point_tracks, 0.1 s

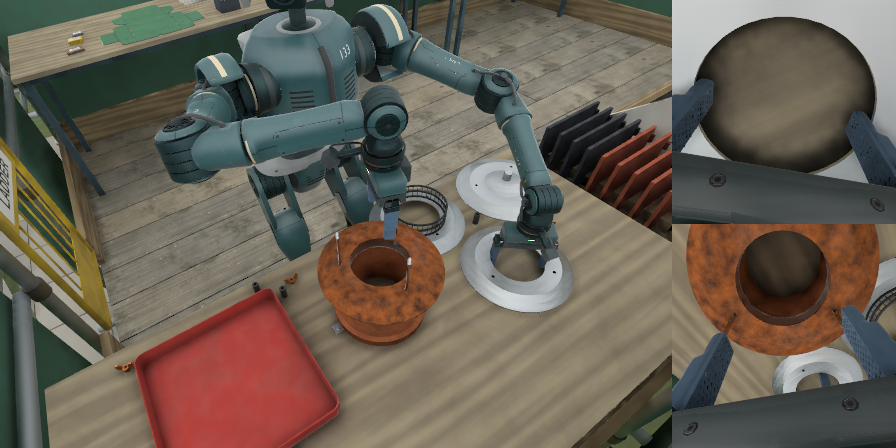R 83 -19 716, 7 68 73, -22 -70 68, 88. L 454 92 978, 7 68 73, -99 -5 15, 107. Base. Camera 829, -7 -68 -73
0: (381.0, 160.4, 0.628)
1: (389.2, 233.8, 0.680)
2: (371.8, 193.3, 0.753)
10: (530.0, 227.6, 0.891)
11: (489.7, 258.3, 0.987)
12: (543.2, 261.3, 0.969)
base: (0.000, 0.000, 0.000)

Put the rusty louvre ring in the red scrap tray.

0: (381.0, 164.7, 0.634)
1: (389.2, 237.2, 0.685)
2: (371.9, 196.6, 0.758)
10: (530.2, 227.6, 0.891)
11: (489.2, 258.3, 0.987)
12: (544.0, 261.4, 0.968)
